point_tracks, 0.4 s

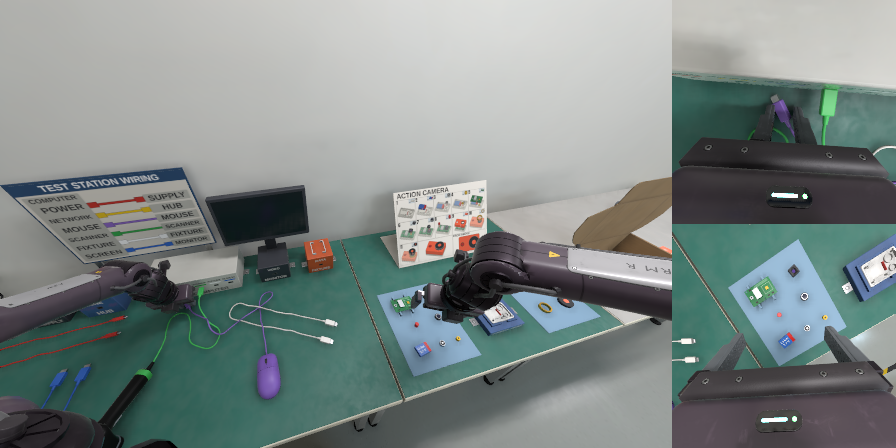R 262 217 575, 8 52 85, 98 14 -17, 110. L -507 271 762, -8 53 85, 97 -16 19, 25. Base. Camera 710, 0 -78 -63
0: (454.7, 296.4, 0.473)
1: (410.9, 302.5, 0.586)
2: (464.2, 312.6, 0.564)
10: (166.4, 293.7, 0.660)
11: (193.2, 301.3, 0.766)
12: (178.7, 304.3, 0.757)
base: (0.000, 0.000, 0.000)

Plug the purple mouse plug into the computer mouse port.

0: (454.5, 296.2, 0.473)
1: (410.7, 302.4, 0.587)
2: (464.0, 312.5, 0.564)
10: (168.4, 292.7, 0.663)
11: (194.8, 300.2, 0.769)
12: (180.4, 303.2, 0.761)
